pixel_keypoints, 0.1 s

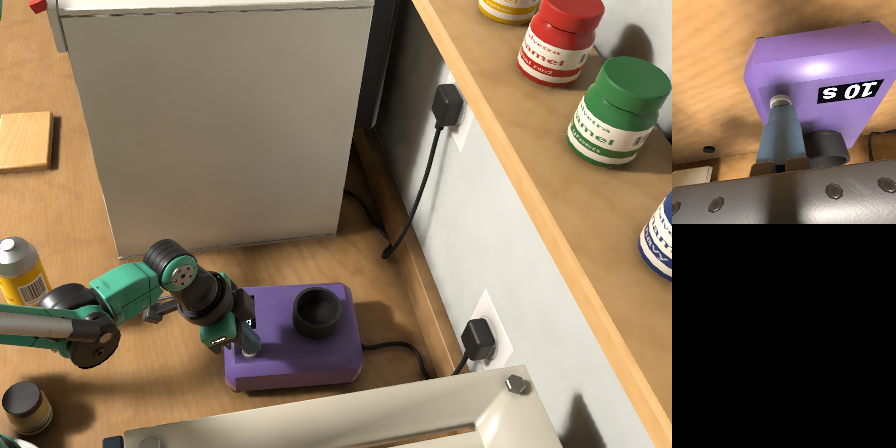R -102 139 766, 33 55 77, -19 -76 63, 0. Camera 764, 10 -65 -75

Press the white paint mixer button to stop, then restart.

R364604502
